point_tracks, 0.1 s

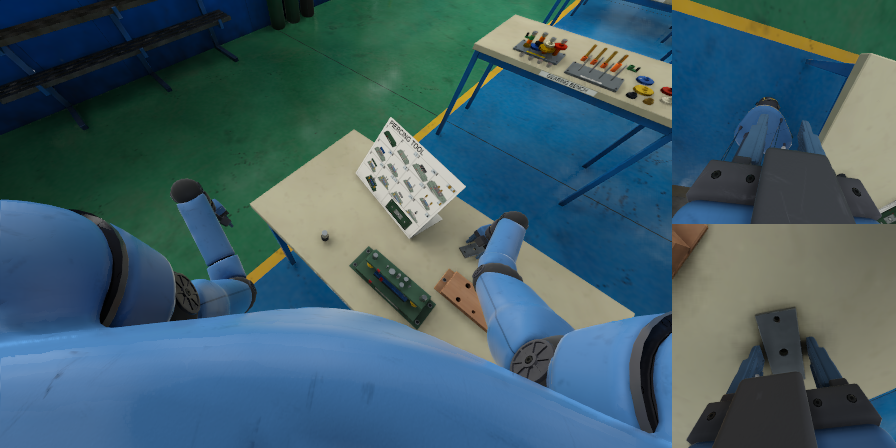R 574 100 922, 0 47 88, -28 -85 45, 62. L -413 17 820, 0 47 88, 65 -67 36, 44. Base. Camera 875, 0 -47 -88
0: (492.4, 235.1, 0.816)
1: (480.0, 256.5, 0.904)
2: (468.8, 238.6, 0.941)
10: (205.4, 210.5, 0.714)
11: (229.3, 221.7, 0.831)
12: (214.8, 233.6, 0.808)
base: (0.000, 0.000, 0.000)

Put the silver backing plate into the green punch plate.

0: (492.3, 235.2, 0.817)
1: (478.3, 253.9, 0.910)
2: (470.2, 241.1, 0.936)
10: (205.3, 210.5, 0.714)
11: (229.3, 221.7, 0.831)
12: (214.7, 233.6, 0.808)
